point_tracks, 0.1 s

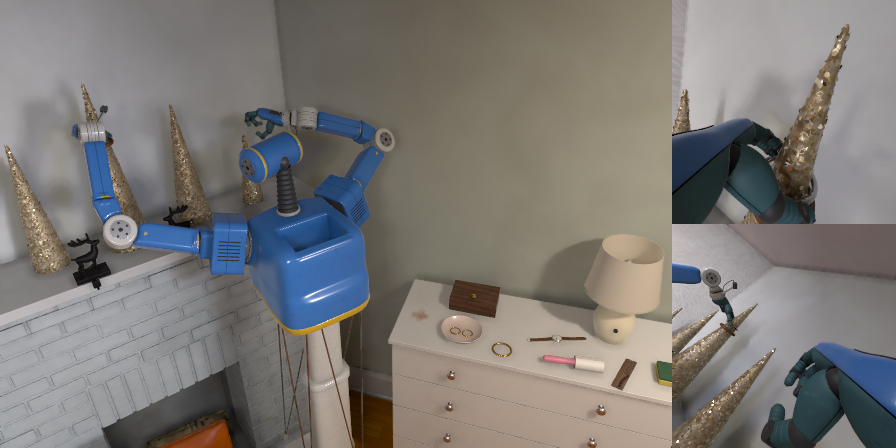R -313 -346 1982, -70 50 51, -67 -70 -23, 17, tips 17 24 106, 17 69 108, 7 44 74. L -833 -313 1861, 12 -2 99, 99 12 -12, 71, tips 15 -3 124, 21 -87 125, 4 -91 125. Base. Camera 1550, -6 -86 -50
0: (271.3, 109.8, 1.921)
1: (254.2, 133.3, 1.986)
2: (247.1, 125.8, 1.978)
3: (0.017, 0.024, 0.106)
4: (0.017, 0.069, 0.108)
5: (0.007, 0.044, 0.074)
10: (74.8, 127.9, 1.742)
11: (107.9, 134.4, 1.856)
12: (83.6, 131.9, 1.867)
13: (0.015, -0.003, 0.124)
14: (0.021, -0.087, 0.125)
15: (0.004, -0.091, 0.125)
base: (0.000, 0.000, 0.000)

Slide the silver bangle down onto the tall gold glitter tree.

0: (271.5, 109.8, 1.922)
1: (254.3, 133.2, 1.987)
2: (247.2, 125.8, 1.978)
3: (0.017, 0.024, 0.107)
10: (76.2, 131.1, 1.749)
11: (107.2, 137.3, 1.863)
12: (86.8, 135.2, 1.873)
13: (0.016, -0.008, 0.125)
14: (0.021, -0.085, 0.125)
15: (0.005, -0.087, 0.124)
